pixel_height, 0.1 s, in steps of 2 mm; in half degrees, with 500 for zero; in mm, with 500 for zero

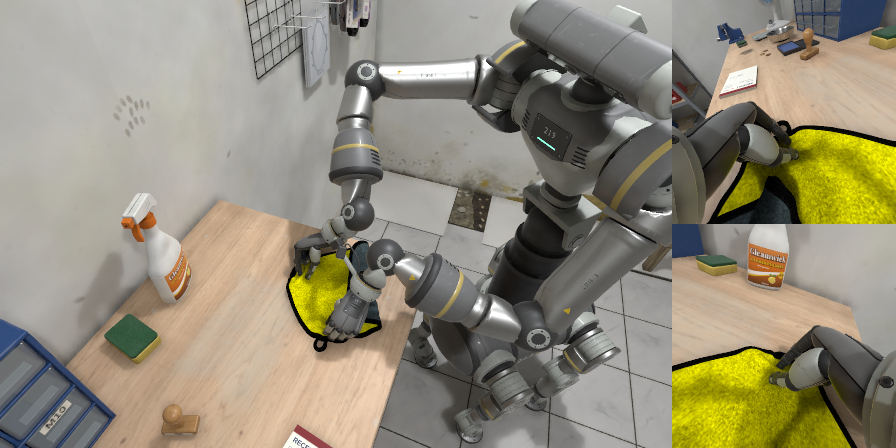R -85 759 596, -18 90 -39, -90 0 43, 2, tips 14 28 106, 13 48 106, 5 36 62, -8 34 56, -18 33 50. L -26 759 452, -40 90 16, 34 -2 94, 2, tips 14 -28 106, 14 -50 106, 5 -37 62, -8 -34 56, -18 -33 51. Camera 1653, -1 71 71, 100 1 0

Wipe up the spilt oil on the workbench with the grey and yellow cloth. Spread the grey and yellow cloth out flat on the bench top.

R303273445502501500498t498503499i501493499m500500500r500500500l500500499 L327327445499500499498t498495499i500507499m500501500r500500500l500500500
